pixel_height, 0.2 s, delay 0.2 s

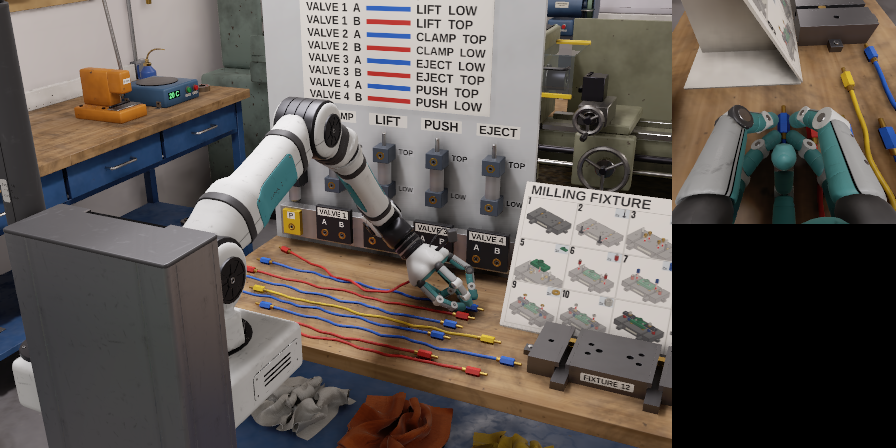R 245 781 1459, 66 64 -40, -75 62 -23, 21, tips 0 -25 147, 23 -7 147, 6 8 145, 12 -17 93, -10 -4 145. Base. Camera 799, -1 38 93, 100 3 0

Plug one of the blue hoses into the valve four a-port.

R463293038500500500485t500500500i500500499m492492493r500500501l509506493 B500500500
